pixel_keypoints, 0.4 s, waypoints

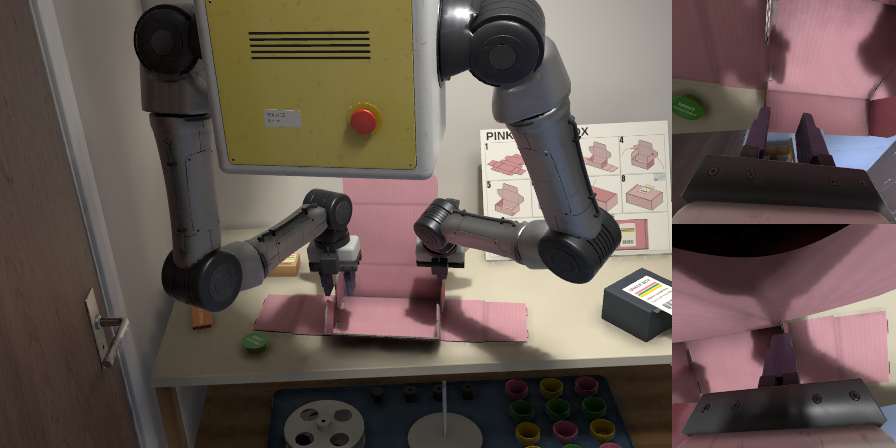R 219 92 1723, 14 54 83, 98 3 -19, 0. L 7 124 1662, 14 88 46, 97 -2 -26, 34. Base. Camera 1028, -7 -87 -48

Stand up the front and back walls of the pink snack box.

R602522501599567501611567500 L486523492505601495478600493 B499500500
